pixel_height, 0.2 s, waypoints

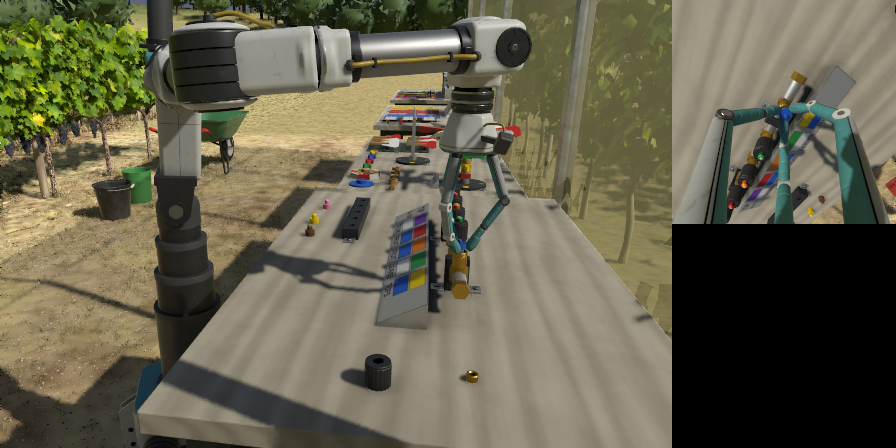R 194 289 775, 0 100 0, -98 0 19, 15, tips 0 -12 199, 14 7 199, -11 7 199. Base. Camera 387, 0 31 95, 100 0 0

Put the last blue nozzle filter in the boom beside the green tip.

R461246091500500500485t500505498i492497497m508496497 B500500500
